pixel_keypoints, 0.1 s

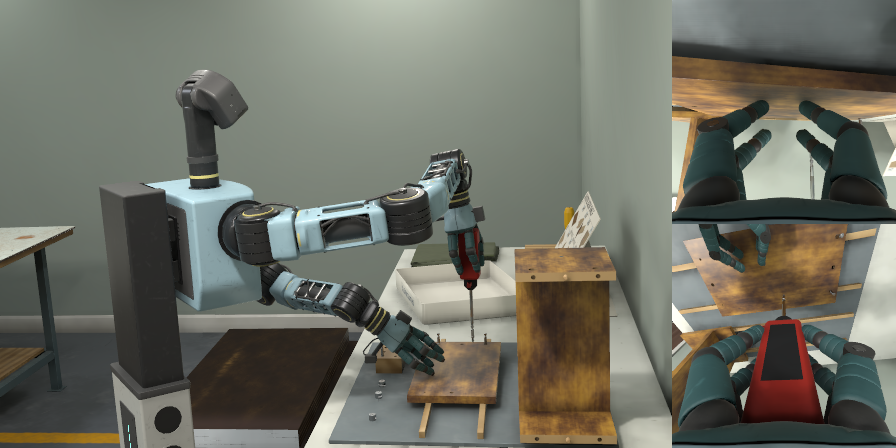R 293 89 2057, 23 96 14, 32 -21 93, 35, tips 19 -27 129, 19 24 129, -19 25 130, -19 -25 130. L 212 296 2055, 82 57 5, 7 -19 98, 30, tips 19 23 131, 19 -23 131, -19 -22 131, -19 22 131. Base. Camera 770, -6 -98 -20

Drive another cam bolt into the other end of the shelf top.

R618490469627576472632569465t500531486i500456472m500455472r501545472 L552660501596702498597711505t501498501i500505499m500500500r500500500 B500500500
